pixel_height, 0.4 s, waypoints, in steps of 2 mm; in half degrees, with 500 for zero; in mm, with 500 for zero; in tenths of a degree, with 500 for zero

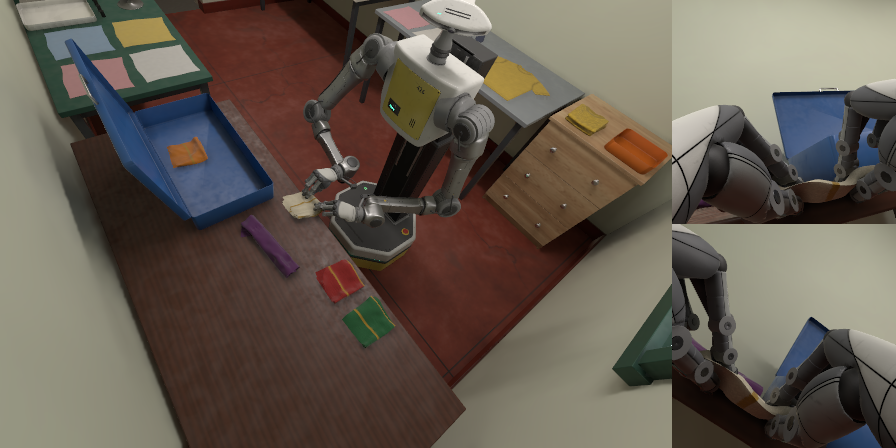R 18 983 755, -66 56 -50, -44 -83 -34, 0, tips 17 39 136, 27 55 136, 8 56 137, -11 47 60. L 64 981 692, -89 42 16, 45 83 33, 0, tips 16 -39 136, 27 -53 136, 10 -55 137, -11 -46 60. Base. Camera 1776, 12 84 53, 99 -14 0

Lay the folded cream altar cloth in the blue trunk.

R306192401501500499500t502519494i497491497m498490495r500500500 L317206402501501499501t503480494i497508496m497511494r500500500 B500500500
